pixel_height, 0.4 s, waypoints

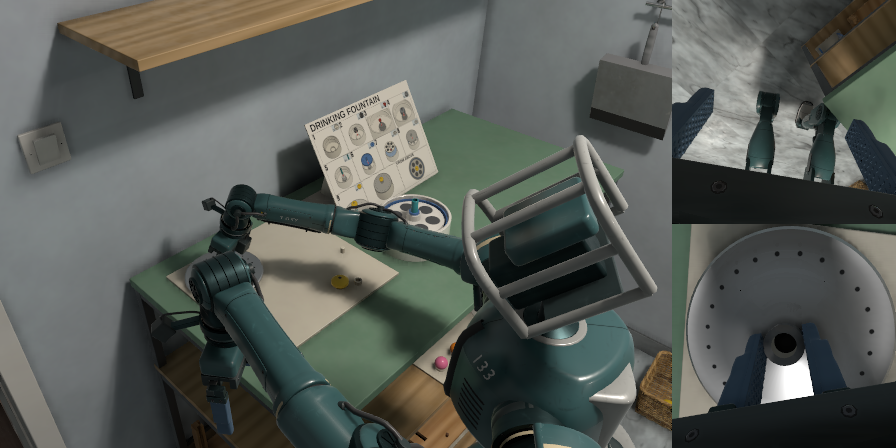R -276 919 1120, -32 94 13, 40 1 92, 31. L -144 696 561, 0 100 0, 15 0 99, 110. Base. Camera 964, 0 58 81, 100 0 0

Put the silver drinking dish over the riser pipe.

R231250076500505500490 B500500500
